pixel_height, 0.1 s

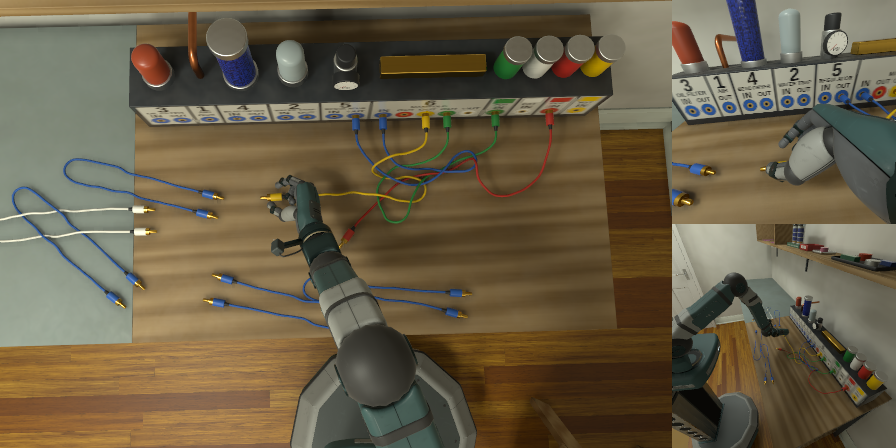R -111 1232 220, -67 69 26, 34 -2 94, 15, tips 15 25 124, 15 68 125, 7 43 74. Base. Camera 1276, 1 99 13, 100 -1 0

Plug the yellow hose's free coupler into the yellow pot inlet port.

R276194035500500500501t500499500i500500500m500500500
